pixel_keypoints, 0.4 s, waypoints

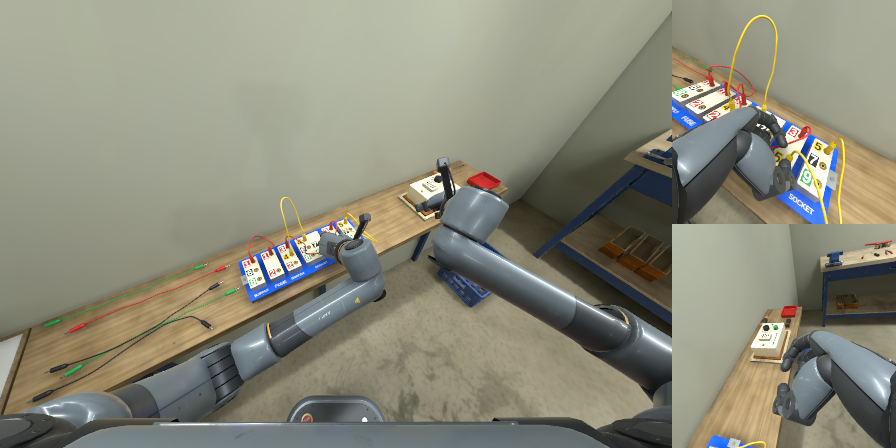R 227 -49 569, -40 4 92, 89 -21 40, 7, tips 17 30 107, 25 63 109, 6 44 75, -13 40 66. L 13 47 696, 30 -1 95, 95 8 -30, 7, tips 18 -30 107, 25 -63 109, 6 -44 75, -13 -40 67. Base. Head 0 48. Camera 623, 0 -67 -74

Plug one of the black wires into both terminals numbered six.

R627459502579471499589468504t500500500i500500500m500500500r500500500 L482504351501504378495503375t500501500i500499500m500501499r500499499 B500500500
